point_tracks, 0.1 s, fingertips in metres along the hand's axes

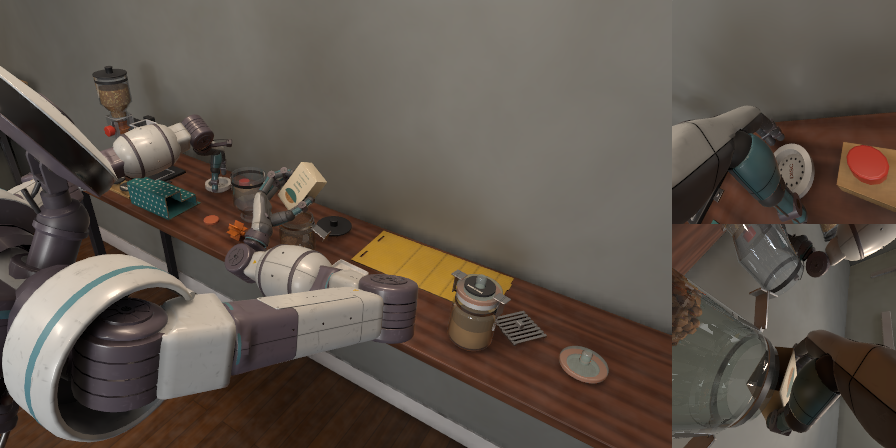R -103 -96 1327, 83 -54 13, -54 -74 41, 73, tips 22 11 154, 30 104 155, 6 104 154. L -424 -165 1750, -2 85 53, 2 53 -85, 112, tips 22 9 153, 30 -123 155, 6 -125 154. Base. Camera 834, 2 -85 -53
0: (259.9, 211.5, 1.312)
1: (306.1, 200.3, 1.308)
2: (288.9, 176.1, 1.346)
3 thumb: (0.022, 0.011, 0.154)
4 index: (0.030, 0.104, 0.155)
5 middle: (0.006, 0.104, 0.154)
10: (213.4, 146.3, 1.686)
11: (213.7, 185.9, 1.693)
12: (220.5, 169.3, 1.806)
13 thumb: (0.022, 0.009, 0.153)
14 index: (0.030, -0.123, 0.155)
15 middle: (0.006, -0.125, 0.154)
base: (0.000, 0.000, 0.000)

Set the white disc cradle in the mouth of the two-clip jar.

0: (259.9, 211.5, 1.312)
1: (304.7, 198.3, 1.311)
2: (290.2, 177.9, 1.343)
3 thumb: (0.022, 0.022, 0.154)
4 index: (0.030, 0.098, 0.155)
5 middle: (0.006, 0.100, 0.155)
10: (213.6, 149.6, 1.692)
11: (214.1, 188.4, 1.703)
12: (220.4, 172.8, 1.807)
13 thumb: (0.022, 0.004, 0.154)
14 index: (0.030, -0.119, 0.155)
15 middle: (0.006, -0.120, 0.154)
